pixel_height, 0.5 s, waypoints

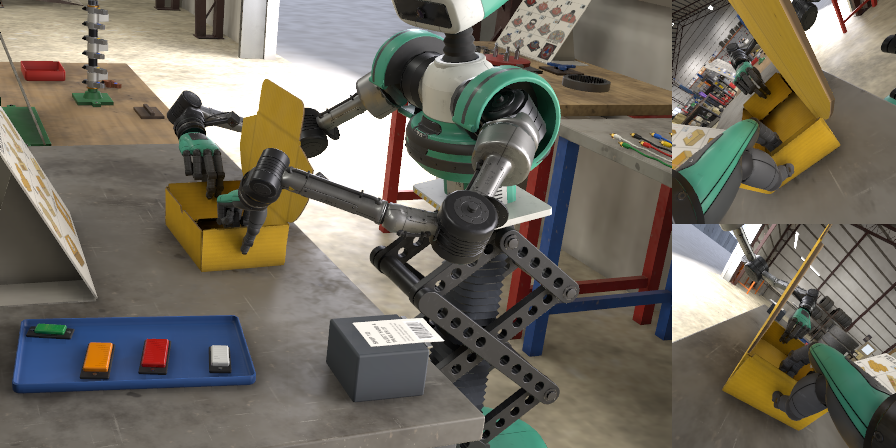R -198 625 1861, 16 90 -40, 35 -43 -83, 21, tips 15 31 123, 24 66 125, 6 67 125, -10 41 62, -21 40 56. L -110 641 1638, -9 99 12, 37 15 -92, 3, tips 14 -37 124, 19 -55 125, 5 -55 125, -11 -44 56, -22 -42 51. Base. Camera 688, 3 34 94, 100 -9 0

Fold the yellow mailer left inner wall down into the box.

R209203043499500499480t501511497i499494499m500495499r500502496l500501496 L245255024501500495497t506463480i501517492m500517489r500501501l501500500 B500500500
